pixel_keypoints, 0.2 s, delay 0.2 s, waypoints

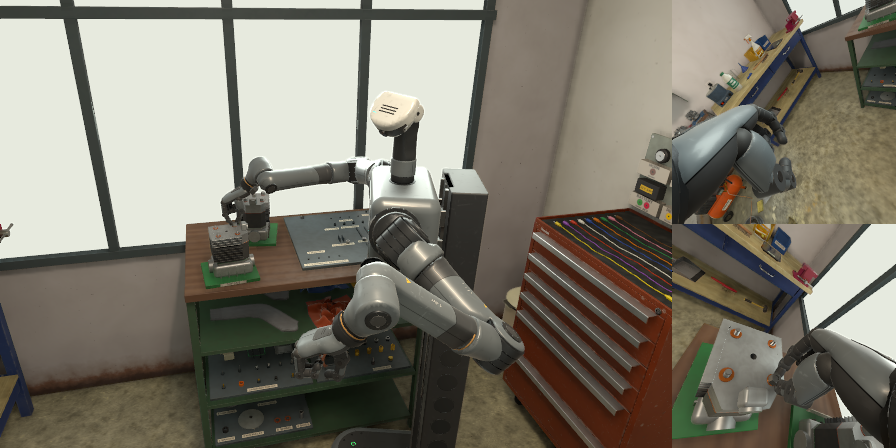R -366 -11 1809, -2 90 44, -99 -7 9, 0, tips 15 36 122, 24 54 123, 6 45 63, -14 42 56. L -33 289 957, -2 90 43, 97 12 -22, 10, tips 18 -28 107, 26 -65 109, 6 -44 75, -13 -40 67. Camera 957, 2 -90 -43

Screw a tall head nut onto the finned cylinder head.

R395448495400495495395495496t510526488i498474485m500500500r500499501 L483650497488730498476725497t500500500i500500500m500500500r500500500
